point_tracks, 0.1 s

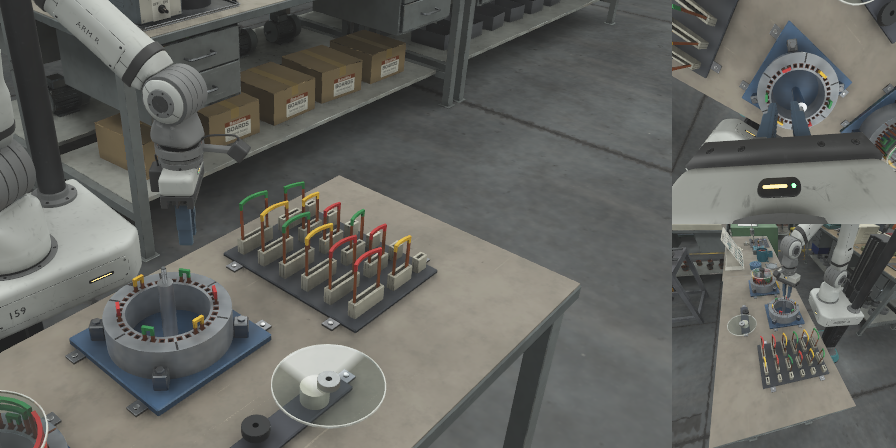R -227 13 1146, -3 85 52, 1 52 -85, 19. Camera 1675, 3 -84 -54
0: (180.1, 160.8, 1.083)
1: (188.4, 224.5, 1.162)
2: (184.5, 238.1, 1.129)

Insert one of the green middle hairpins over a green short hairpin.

0: (203.6, 145.1, 1.128)
1: (208.9, 206.9, 1.208)
2: (207.9, 219.6, 1.175)
